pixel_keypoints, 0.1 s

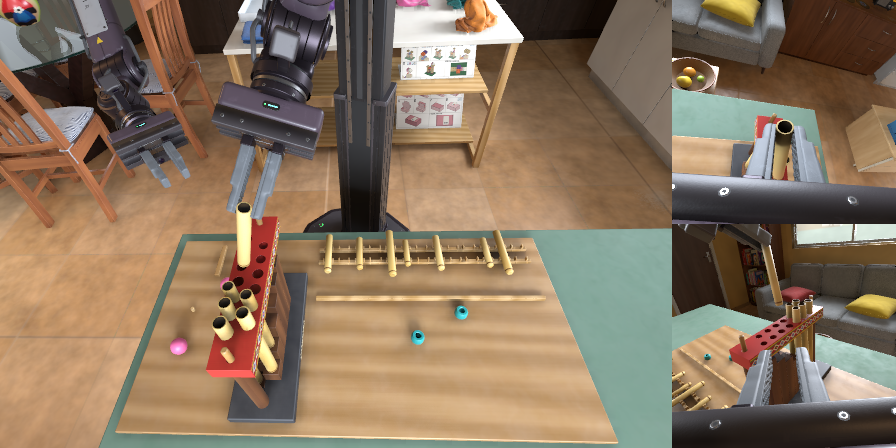R -264 -81 579, 62 68 -40, -79 50 -37, 23. L -98 -21 391, -26 96 -9, -96 -26 -8, 15. Base. Camera 662, -5 -65 -76

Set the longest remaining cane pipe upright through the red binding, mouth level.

R308361500 L428322505386467503402474485 B500500500
